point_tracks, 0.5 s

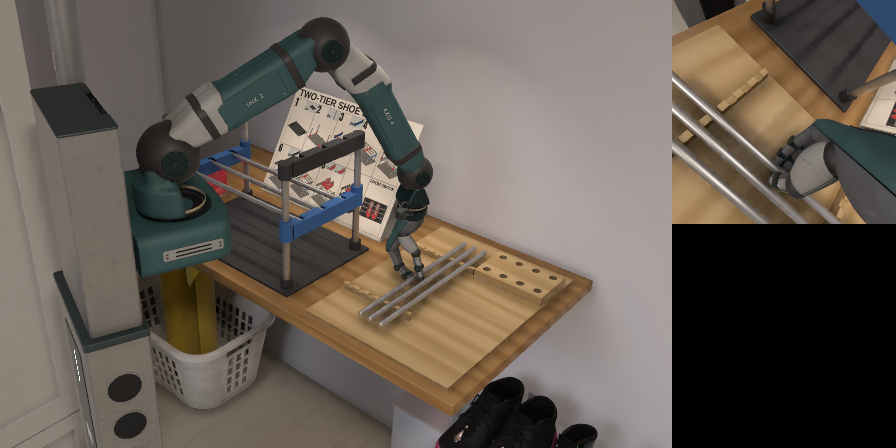R 176 113 1671, 43 90 4, -61 26 75, 7, tips 15 36 124, 24 58 126, 7 59 125. Base. Camera 929, 2 -88 -48
0: (391.4, 225.1, 1.666)
1: (419.0, 272.6, 1.661)
2: (410.6, 275.2, 1.681)
3: (0.015, 0.036, 0.124)
4: (0.024, 0.058, 0.126)
5: (0.007, 0.059, 0.125)
base: (0.000, 0.000, 0.000)

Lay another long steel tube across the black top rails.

0: (392.7, 200.4, 1.637)
1: (419.7, 249.1, 1.634)
2: (413.4, 251.3, 1.649)
3: (0.016, 0.047, 0.121)
4: (0.022, 0.052, 0.124)
5: (0.006, 0.053, 0.123)
